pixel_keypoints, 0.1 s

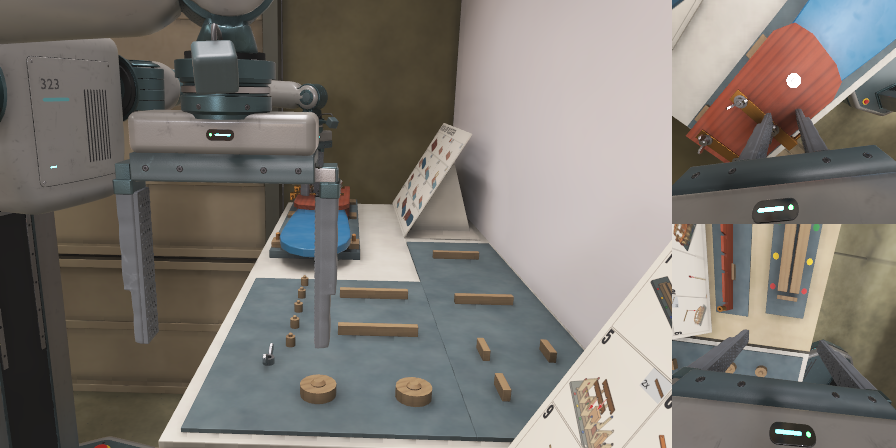R -81 81 433, -1 97 24, -100 -2 2, 128. L -70 -96 1557, -2 97 25, -62 18 -77, 44. Base. Camera 360, 2 -97 -24

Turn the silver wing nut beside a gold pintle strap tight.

R392425500491653500306646500 L466385495459450497472447494 B500500500
